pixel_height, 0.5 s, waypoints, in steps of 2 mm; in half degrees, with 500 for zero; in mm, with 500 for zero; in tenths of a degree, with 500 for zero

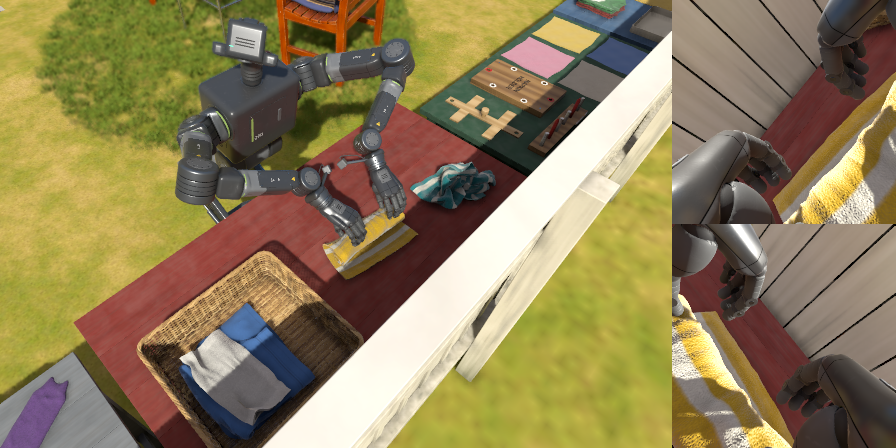R 61 1087 806, 17 97 -17, 90 -22 -38, 44, tips 15 19 124, 21 76 125, 4 79 125, -13 78 122, -28 80 109. L 178 1088 906, 18 97 -17, -42 23 88, 44, tips 15 -19 124, 21 -77 125, 4 -79 125, -13 -78 121, -28 -80 109. Base. Camera 1951, 1 79 61, 100 -2 0

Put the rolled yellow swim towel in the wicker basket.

R343238410492500492503t500497500i500501500m501498500r500500500l500500500 L379214410492500493503t500503500i500499500m500502499r500500500l500500500 B500500500
